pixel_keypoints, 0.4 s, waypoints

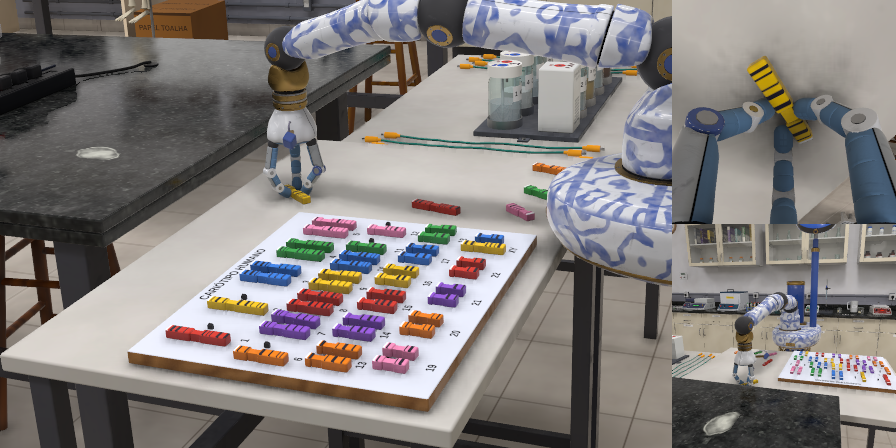R -71 -64 1988, 5 93 36, -87 -14 48, 19, tips 0 -18 146, 16 9 146, -15 8 145. Base. Camera 1506, -5 -93 -35

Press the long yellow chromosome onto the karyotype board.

R454317483464417485452415481t500501500i496498498m502499499 B500500500
